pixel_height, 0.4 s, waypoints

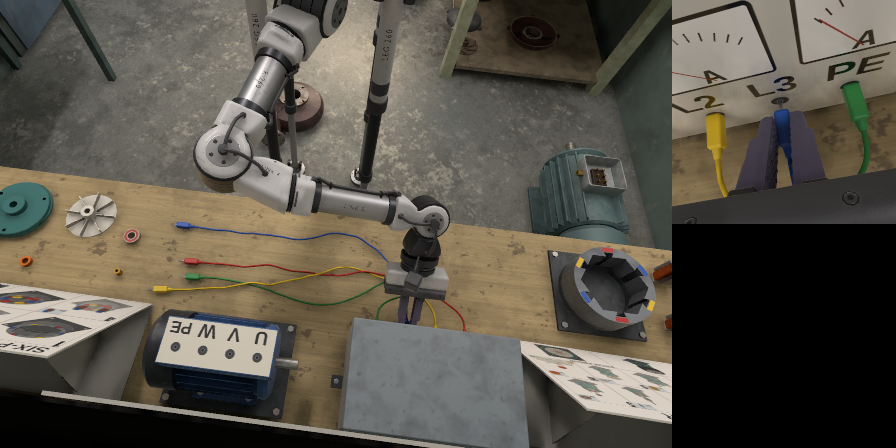R 173 800 197, -8 72 -69, -99 1 12, 12. Camera 854, 4 89 46, 100 -4 0

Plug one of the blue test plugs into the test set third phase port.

R406328054500500500488
